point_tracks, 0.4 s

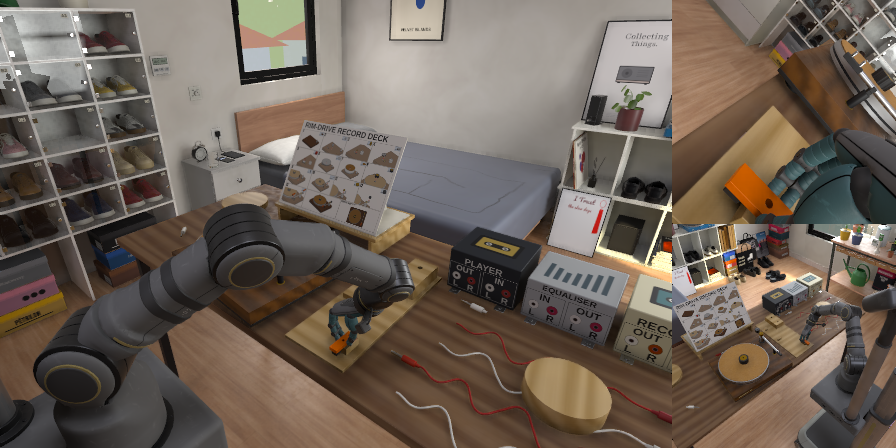R 18 242 860, 2 89 45, -75 -28 59, 15, tips 13 26 104, 18 54 105, 3 54 105. Base. Camera 1417, -2 -90 -44
0: (342.9, 290.7, 0.807)
1: (349.9, 340.7, 0.850)
2: (337.3, 333.3, 0.871)
3: (0.013, 0.026, 0.104)
4: (0.018, 0.054, 0.105)
5: (0.003, 0.054, 0.105)
base: (0.000, 0.000, 0.000)

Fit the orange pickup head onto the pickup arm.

0: (335.9, 277.2, 0.804)
1: (340.5, 326.6, 0.851)
2: (333.3, 322.4, 0.863)
3: (0.015, 0.042, 0.099)
4: (0.017, 0.044, 0.102)
5: (0.003, 0.048, 0.103)
